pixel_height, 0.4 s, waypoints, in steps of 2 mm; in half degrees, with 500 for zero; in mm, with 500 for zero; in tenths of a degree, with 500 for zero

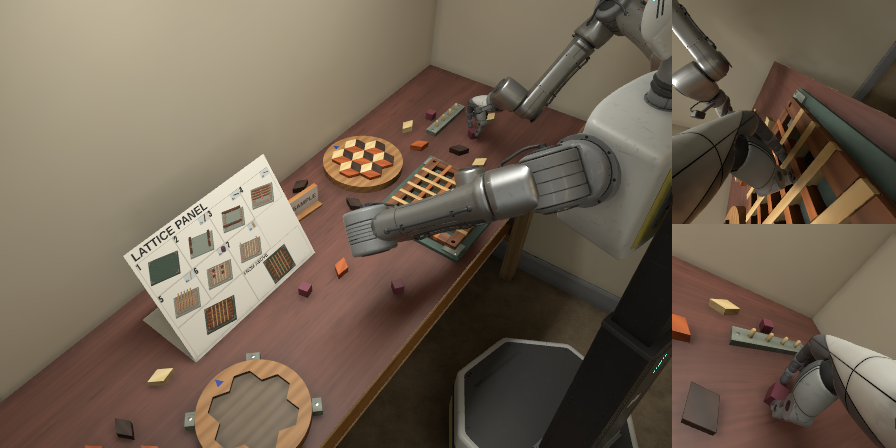R 419 1131 1528, -2 100 5, -30 -5 95, 14, tips 15 29 134, 16 72 135, 7 47 80, -11 43 71. L 335 1136 1210, -29 90 34, -65 8 -75, 1, tips 17 -39 133, 17 -66 136, 7 -48 68, -11 -47 60. Base. Camera 1966, -1 71 70, 100 2 0

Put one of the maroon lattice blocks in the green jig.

R472129413500500500486t502516495i502483495m500500499r500500499 L462195419500500500518t498515500i499487499m500502506r500503507 B500500500
